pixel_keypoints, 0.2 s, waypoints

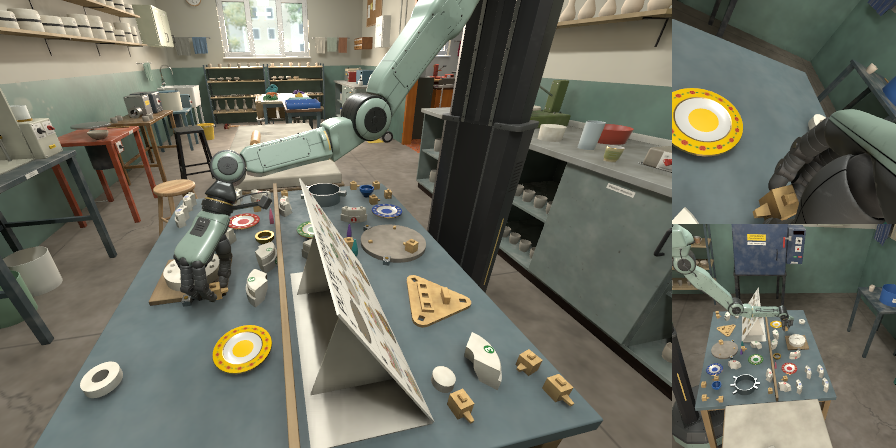R -266 139 665, 1 88 48, -42 44 -79, 23, tips 20 35 148, 31 78 150, 8 77 149, -13 49 73. Base. Camera 501, -1 -88 -48

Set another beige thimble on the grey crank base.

R363501470381568465371580482t501515496i499493498m500493497r500501498 B500500500
